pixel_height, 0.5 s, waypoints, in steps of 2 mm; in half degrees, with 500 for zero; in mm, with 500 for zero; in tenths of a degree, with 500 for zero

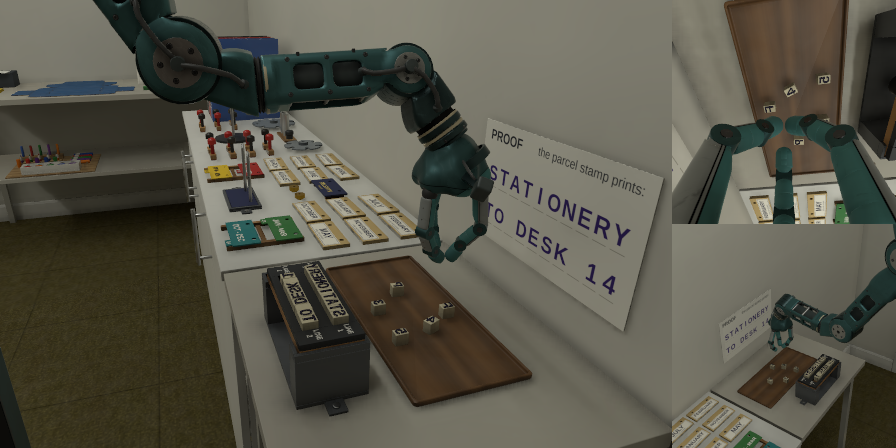R 149 312 641, 0 100 0, -94 0 33, 19, tips 0 -10 152, 9 5 152, -28 16 153. Base. Camera 1173, 0 39 92, 100 0 0

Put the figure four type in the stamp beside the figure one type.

R438300390500500500499t500500500i500500500m500500500 B500500500
